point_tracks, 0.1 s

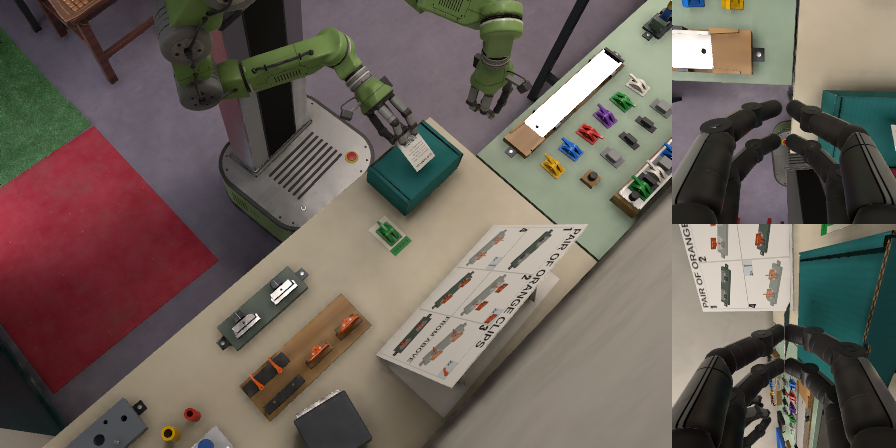R 158 -200 1404, 65 75 10, -27 10 96, 0, tips 18 -5 146, 18 7 145, -18 6 146, -18 -5 146. L 345 -266 1408, 11 49 87, -72 64 -27, 3, tips 19 9 147, 18 -10 147, -18 -10 147, -18 10 146. Base. Camera 1364, 1 -38 -93
0: (370.6, 93.9, 1.391)
1: (406.4, 133.8, 1.394)
2: (403.1, 135.9, 1.413)
3: (0.018, -0.005, 0.146)
4: (0.018, 0.007, 0.145)
5: (-0.018, 0.006, 0.146)
6: (-0.018, -0.005, 0.146)
10: (492.6, 69.0, 1.304)
11: (483.4, 109.2, 1.405)
12: (490.0, 103.2, 1.411)
13: (0.019, 0.009, 0.147)
14: (0.018, -0.010, 0.147)
15: (-0.018, -0.010, 0.147)
16: (-0.018, 0.010, 0.146)
base: (0.000, 0.000, 0.000)

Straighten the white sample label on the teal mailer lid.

0: (370.4, 94.8, 1.393)
1: (406.2, 134.7, 1.395)
2: (402.9, 136.8, 1.414)
3: (0.018, 0.005, 0.141)
4: (0.018, -0.006, 0.140)
5: (-0.018, -0.006, 0.141)
6: (-0.018, 0.009, 0.139)
10: (490.7, 70.6, 1.303)
11: (481.7, 110.7, 1.403)
12: (488.3, 104.7, 1.410)
16: (-0.018, 0.010, 0.147)
